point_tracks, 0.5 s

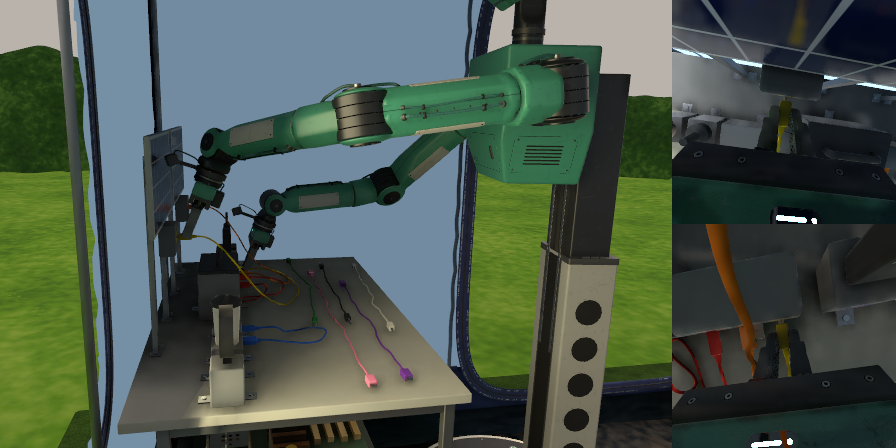R -272 126 1647, -40 91 12, -19 -21 96, 13. L -336 18 1229, -39 91 12, -18 -20 96, 13. Base. Camera 509, 2 -98 -20
0: (260.8, 228.4, 1.633)
1: (245.9, 265.8, 1.631)
2: (245.5, 262.7, 1.663)
10: (206.1, 182.3, 1.215)
11: (187.5, 229.4, 1.245)
12: (186.3, 232.5, 1.213)
base: (0.000, 0.000, 0.000)

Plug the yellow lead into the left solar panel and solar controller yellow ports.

0: (257.3, 228.0, 1.631)
1: (240.9, 264.3, 1.634)
2: (240.8, 262.5, 1.653)
10: (200.6, 183.0, 1.211)
11: (180.4, 230.4, 1.234)
12: (179.6, 232.3, 1.215)
